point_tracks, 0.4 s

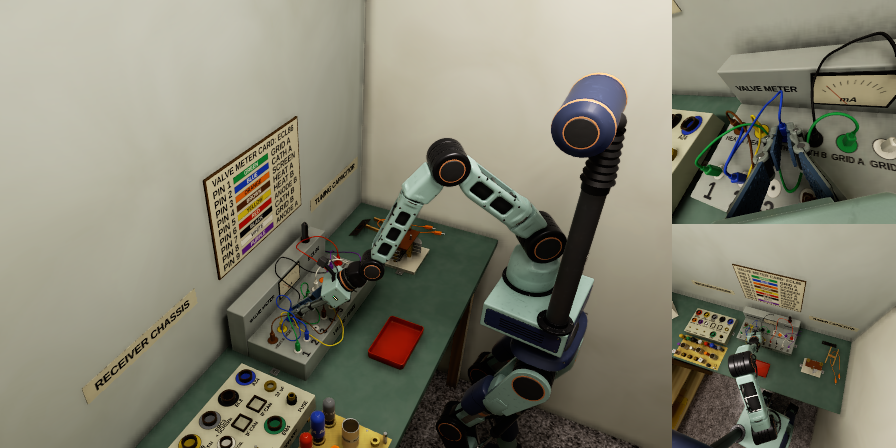R -114 250 1628, -76 50 41, 8 -56 83, 11. Base. Camera 1226, 0 -83 -56
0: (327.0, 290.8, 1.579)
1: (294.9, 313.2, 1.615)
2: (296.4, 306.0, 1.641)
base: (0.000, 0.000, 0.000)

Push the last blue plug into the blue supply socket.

0: (326.7, 295.6, 1.589)
1: (295.2, 316.6, 1.630)
2: (296.2, 311.8, 1.647)
